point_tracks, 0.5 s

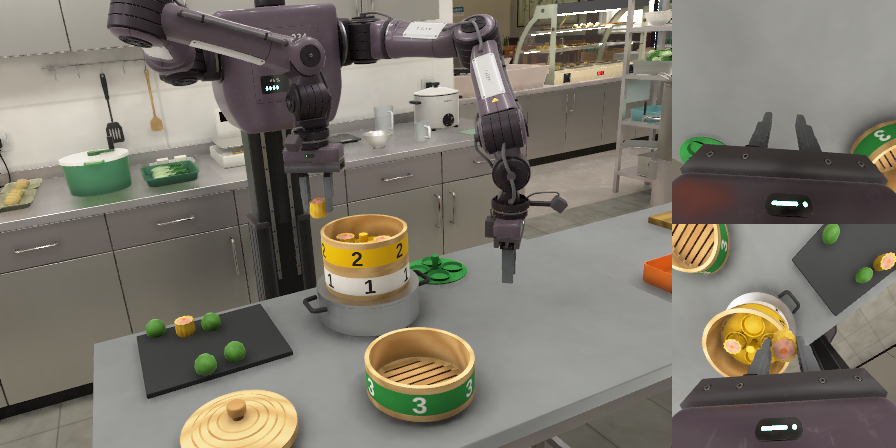R -35 -37 1103, 9 94 32, -96 -1 27, 34. L 344 96 1095, 8 94 33, -38 34 -86, 33. Base. Camera 584, -8 -94 -33
0: (311.7, 145.3, 1.064)
1: (330.5, 204.4, 1.096)
2: (305.0, 204.5, 1.111)
10: (509.0, 214.3, 1.056)
11: (506.3, 277.0, 1.072)
12: (509.2, 266.0, 1.118)
base: (0.000, 0.000, 0.000)

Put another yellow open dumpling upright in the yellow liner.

0: (359.3, 145.2, 1.120)
1: (375.4, 201.7, 1.151)
2: (350.9, 201.4, 1.167)
10: (509.1, 214.5, 1.056)
11: (506.3, 277.2, 1.073)
12: (509.3, 266.1, 1.119)
